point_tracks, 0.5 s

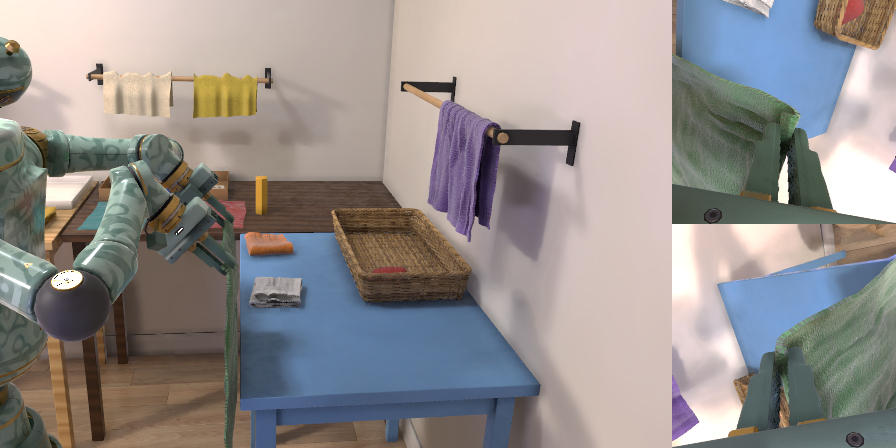R -197 73 1143, 68 65 35, -72 68 13, 8. L -237 -8 1373, 68 65 34, 72 -68 -13, 8. Base. Camera 715, 4 -94 -33
0: (173.4, 220.0, 1.102)
1: (230.2, 258.4, 1.141)
2: (219.2, 268.9, 1.145)
10: (182.5, 181.5, 1.333)
11: (229.5, 214.6, 1.372)
12: (220.3, 223.6, 1.375)
base: (0.000, 0.000, 0.000)

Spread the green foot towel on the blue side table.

0: (195.6, 259.6, 1.130)
1: (247.9, 298.3, 1.171)
2: (237.5, 307.3, 1.174)
10: (200.7, 215.1, 1.363)
11: (244.2, 248.9, 1.403)
12: (235.5, 256.6, 1.406)
